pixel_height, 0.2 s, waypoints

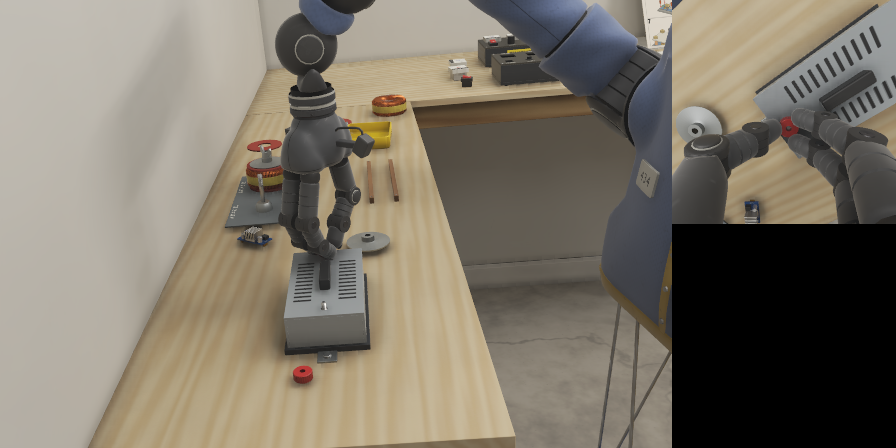R -49 420 914, 1 100 -1, -63 0 -78, 7, tips 0 -14 176, 15 17 178, -15 15 178. Camera 494, -4 40 92, 100 9 0

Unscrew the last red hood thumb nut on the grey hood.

R325238074500407500493t500510496i500493497m500492497
